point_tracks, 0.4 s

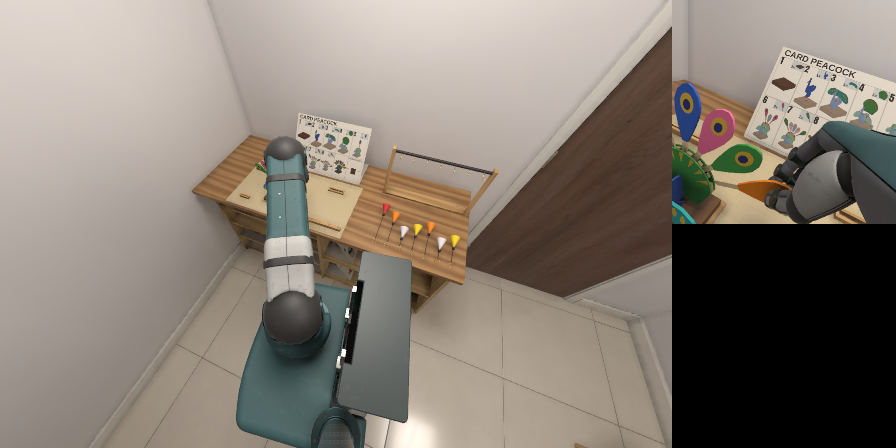R -194 -217 1127, -37 33 87, 35 -81 46, 0, tips 15 39 124, 22 52 125, 4 51 125. Base. Head -78 54. Camera 1718, 0 -58 -81
0: (301.4, 165.3, 1.023)
1: (294.5, 180.1, 1.122)
2: (296.2, 177.2, 1.131)
3: (0.015, 0.039, 0.124)
4: (0.022, 0.052, 0.125)
5: (0.004, 0.051, 0.125)
base: (0.000, 0.000, 0.000)
head: (-1.358, 0.950)

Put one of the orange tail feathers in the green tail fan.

0: (299.6, 165.4, 1.030)
1: (292.8, 180.2, 1.129)
2: (294.5, 177.2, 1.138)
3: (0.016, 0.051, 0.119)
4: (0.020, 0.045, 0.122)
5: (0.004, 0.045, 0.123)
